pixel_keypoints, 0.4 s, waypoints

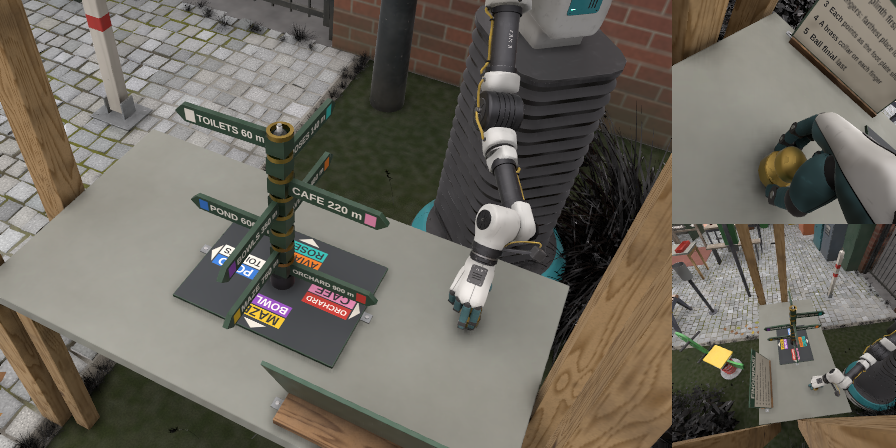R 297 203 1435, -4 68 73, -44 64 -63, 35, tips 15 21 124, 24 71 125, 6 71 125, -10 40 61, -21 40 55. Base. Camera 1187, 4 -68 -73

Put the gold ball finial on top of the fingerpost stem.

R646574486637616484631636490t501520495i498489497m500490497r500501496l500501497 B500500500
